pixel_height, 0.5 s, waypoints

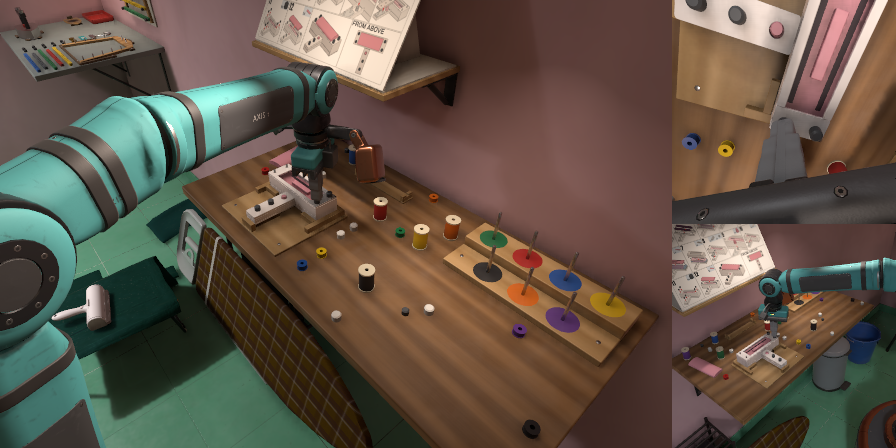R -54 511 730, 0 100 1, 34 -1 94, 0. Camera 588, -2 63 78, 100 3 0

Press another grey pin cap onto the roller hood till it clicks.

R318190088499499500500
